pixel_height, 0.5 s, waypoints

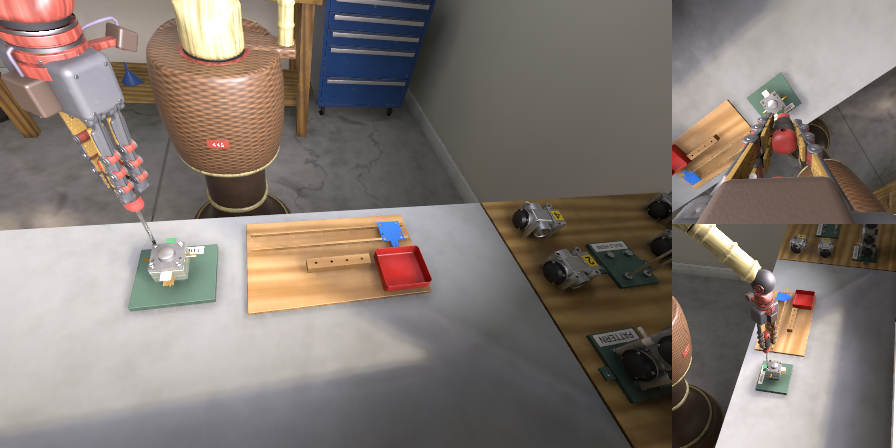R -268 344 328, -3 100 0, -93 -3 38, 31. Camera 601, 10 77 63, 99 -13 0

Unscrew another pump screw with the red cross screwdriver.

R115176257500640499491
